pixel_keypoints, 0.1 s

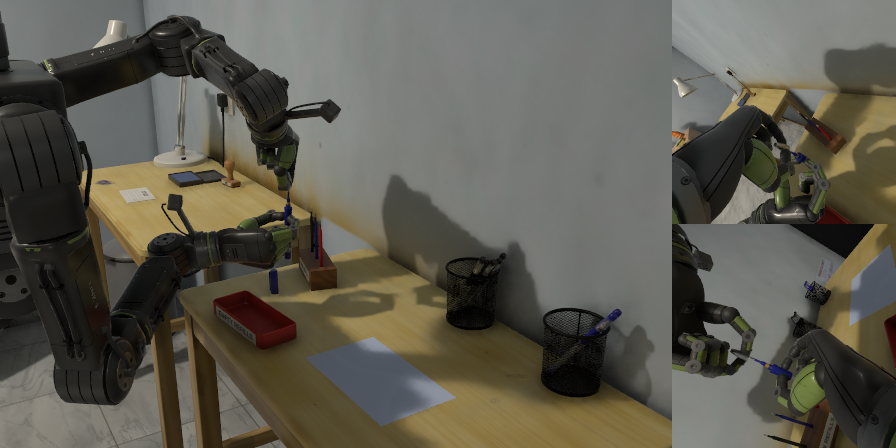R -77 -12 1263, 71 -44 55, 69 31 -65, 2, tips 18 33 107, 19 55 109, 6 45 63, -10 43 56, -22 42 51. L -85 -63 1244, 1 89 46, -9 46 -88, 1, tips 18 -34 106, 19 -55 108, 6 -45 62, -10 -42 56, -22 -42 51. Base. Camera 564, -2 -94 -33

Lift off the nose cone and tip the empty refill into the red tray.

R403535500453486499459490501t500508496i502491494m500500500r500500500l500500500 L449328493451431495452426492t500497498i501505497m500500500r500500500l500500500 B500500500
